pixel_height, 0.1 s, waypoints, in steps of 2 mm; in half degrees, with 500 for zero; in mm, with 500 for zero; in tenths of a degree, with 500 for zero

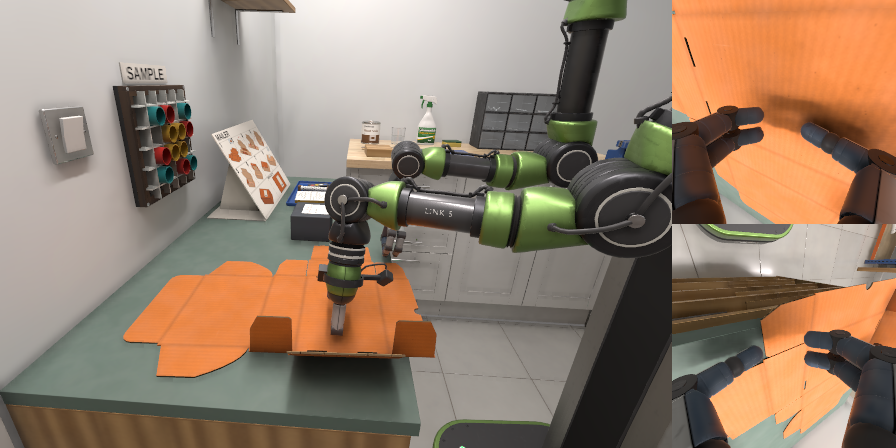R 139 392 763, -12 86 -50, 6 -50 -87, 40, tips 0 -30 129, 12 28 130, -12 28 130. L 12 408 562, -8 91 41, -4 40 -91, 36, tips 0 25 127, 12 -28 130, -12 -28 130. Base. Camera 1240, 1 38 93, 100 -3 0

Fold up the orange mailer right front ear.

R386255424501501500501t500499500i500500500m500500500 L336314410503501500520t500520508i500500500m500500500 B500500500
